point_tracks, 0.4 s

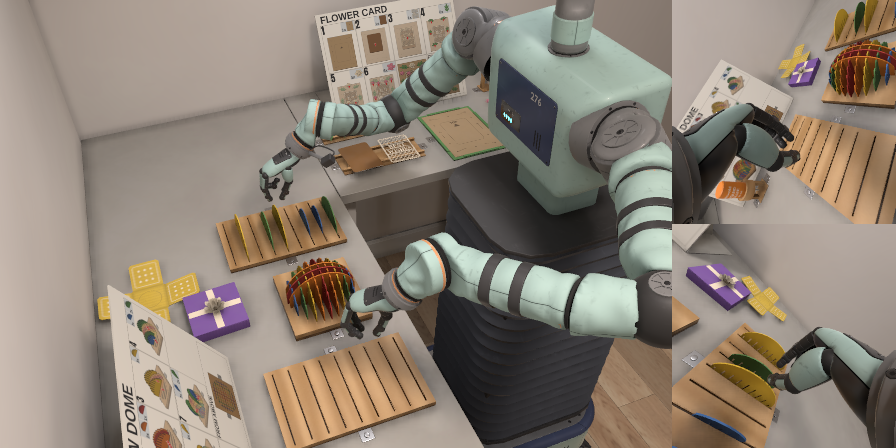R -132 -61 1370, -6 77 64, -96 13 -24, 5, tips 13 26 105, 13 53 106, 5 36 62. L 53 172 1013, 4 75 66, 99 8 -15, 13, tips 13 -26 104, 18 -52 105, 3 -52 105. Base. Camera 972, -4 -75 -66
0: (274.8, 149.3, 1.293)
1: (280.8, 194.5, 1.373)
2: (269.4, 195.9, 1.367)
3: (0.013, 0.026, 0.105)
4: (0.013, 0.053, 0.106)
5: (0.005, 0.036, 0.062)
10: (366.8, 277.8, 0.934)
11: (377.5, 329.8, 1.011)
12: (357.1, 327.7, 1.016)
13: (0.013, -0.026, 0.104)
14: (0.018, -0.052, 0.105)
15: (0.003, -0.052, 0.105)
base: (0.000, 0.000, 0.000)

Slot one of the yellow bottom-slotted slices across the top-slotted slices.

0: (275.5, 163.3, 1.326)
1: (281.0, 206.7, 1.406)
2: (269.7, 207.6, 1.401)
5: (0.005, 0.036, 0.063)
10: (366.8, 277.7, 0.934)
11: (377.6, 329.8, 1.011)
12: (357.1, 327.7, 1.016)
13: (0.013, -0.026, 0.105)
